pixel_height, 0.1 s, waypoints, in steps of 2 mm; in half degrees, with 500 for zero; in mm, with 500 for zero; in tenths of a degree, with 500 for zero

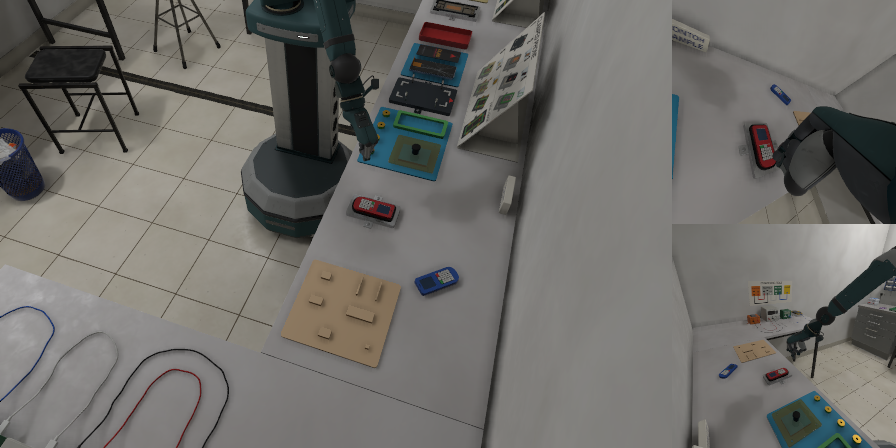R 89 936 938, 0 100 -1, 38 0 -92, 0, tips 21 44 80, 18 48 124, 6 43 74. Base. Camera 1863, 1 80 60, 100 -1 0

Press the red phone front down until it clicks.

R361146472501500500500t499500500i500500500m500501499 B500500500
